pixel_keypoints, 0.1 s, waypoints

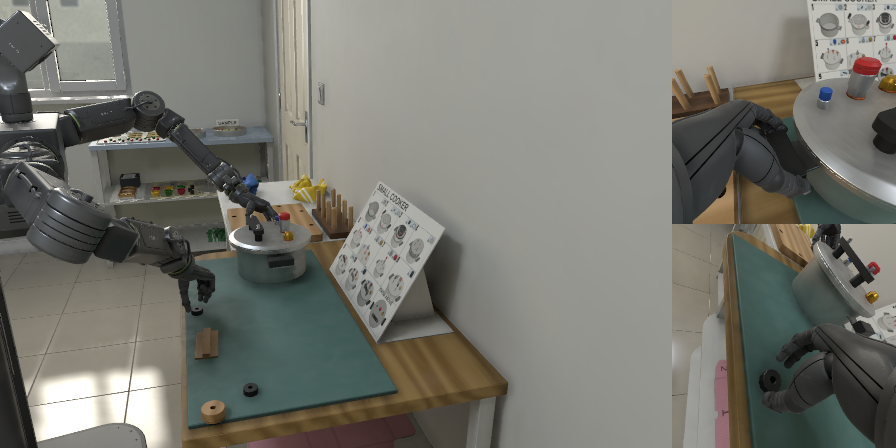R -324 181 1256, 0 94 33, 42 -30 86, 39, tips 13 14 105, 20 65 105, 6 65 106, -8 34 56, -18 33 50. L -214 10 1584, 18 93 -33, -96 9 -26, 60, tips 12 -3 105, 18 -76 106, 3 -76 105, -11 -76 102, -23 -77 91. Base. Camera 624, 0 -94 -33

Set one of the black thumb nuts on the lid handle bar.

R357552504354631506368617501t500500500i500500500m500500500l500500499 L421448500414505501438503499t500494500i500503500m500502500r501500500l500500500 B500500500
